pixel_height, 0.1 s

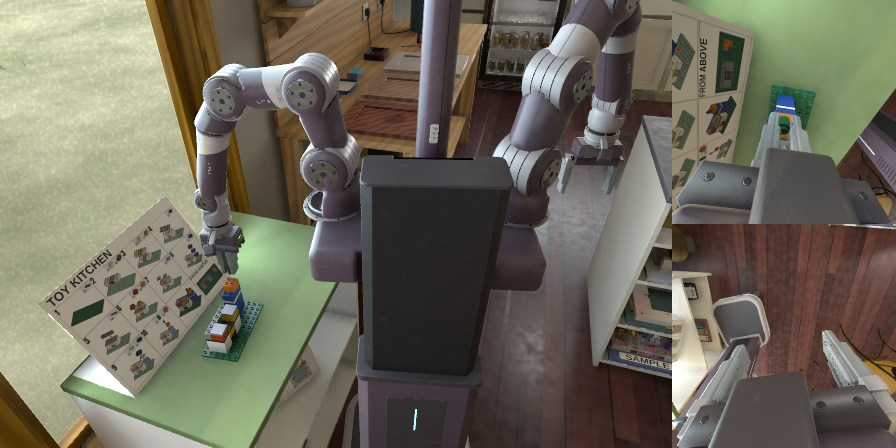R 572 640 963, 0 100 0, 99 0 -12, 94. L -318 805 905, 1 100 1, 97 -1 -23, 14. Base. Camera 945, -3 60 80, 100 5 0

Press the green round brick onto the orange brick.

R583186305 L229273141499499500486 B500500500
